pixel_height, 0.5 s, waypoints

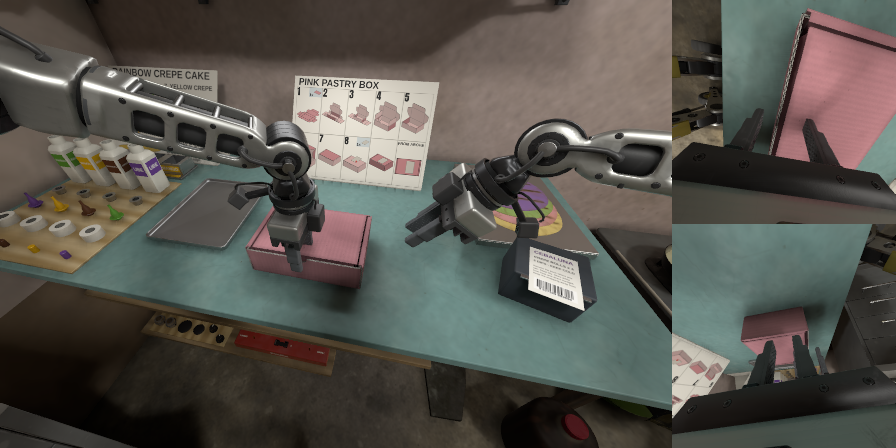R 134 299 317, -55 82 19, -22 7 -97, 24. L -64 358 326, 1 100 5, 22 -5 97, 55. Base. Camera 438, 0 66 75, 100 0 0

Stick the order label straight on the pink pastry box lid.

R413232139 L280218140500500500493 B500500500
